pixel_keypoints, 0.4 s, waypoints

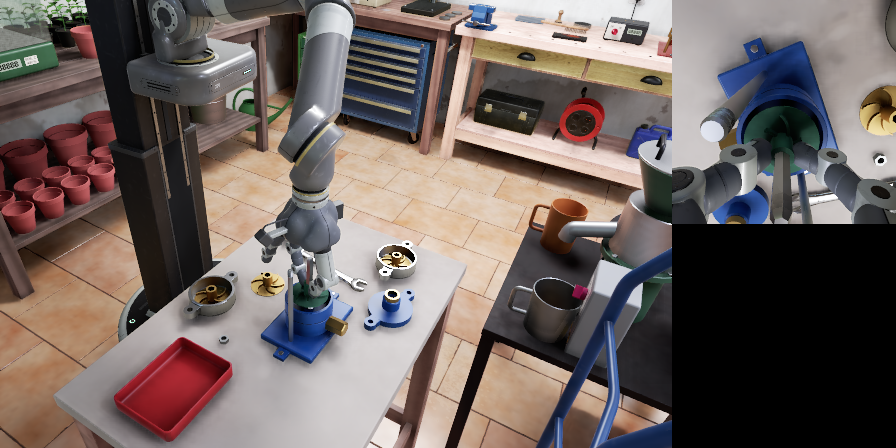R -50 104 886, -5 81 58, -58 -50 65, 13, tips 0 -21 175, 30 103 173, 0 15 177, -30 107 171. Camera 713, 5 -82 -58

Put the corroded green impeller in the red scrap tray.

R474459457476549465469540456t500521491i500496502m500468483r500495502
